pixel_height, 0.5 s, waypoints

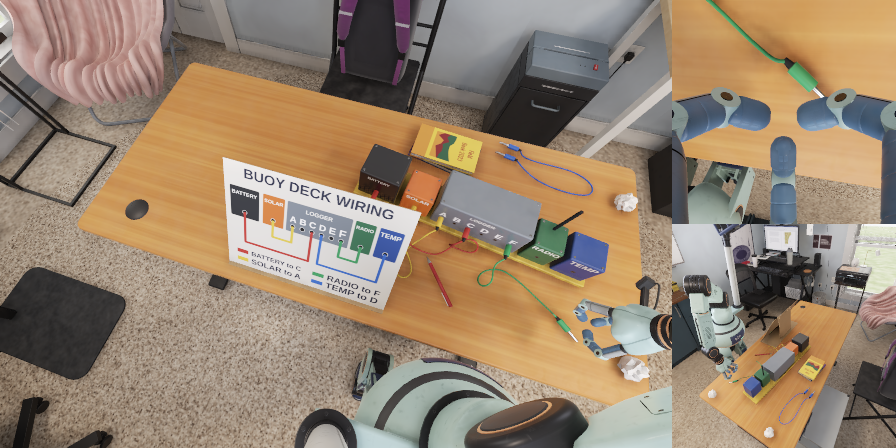R 549 731 80, -16 97 19, 65 25 -72, 21, tips 0 -18 133, 16 9 133, -16 9 133. Base. Head 17 66. Camera 817, 0 92 40, 100 0 0

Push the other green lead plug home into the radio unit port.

R557313025501503500499t500501500i500500500m500500500 B500500500
